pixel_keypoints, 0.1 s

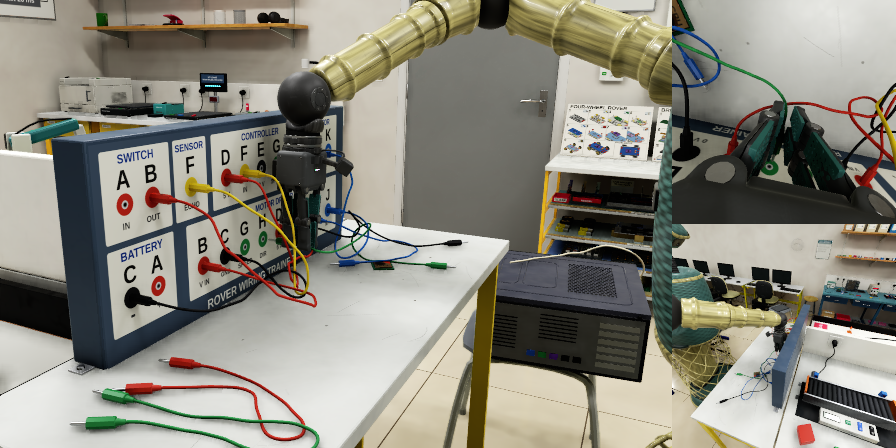R -61 23 1058, -4 98 19, -44 16 -89, 11. Camera 1233, 1 -97 -25

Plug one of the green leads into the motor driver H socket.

R463413502464517497458519506
